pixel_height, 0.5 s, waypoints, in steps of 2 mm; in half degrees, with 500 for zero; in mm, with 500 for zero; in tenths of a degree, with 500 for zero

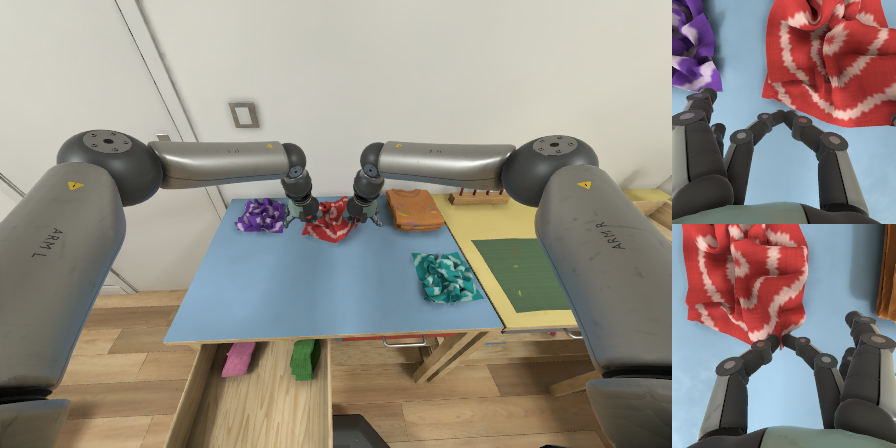R 71 528 577, -6 92 40, 99 1 11, 0, tips 0 -14 146, 23 75 146, 0 4 148, -23 83 144. L -93 527 576, 3 92 39, 100 -2 -3, 0, tips 0 8 145, 23 -80 144, 0 -4 147, -23 -80 144. Base. Camera 1409, 0 69 72, 100 0 0

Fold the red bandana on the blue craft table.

R356216457496509499500t500518492i500503500m500475485r500504497 L305216457498494500500t500494496i500507503m500511494r500506503 B500500500
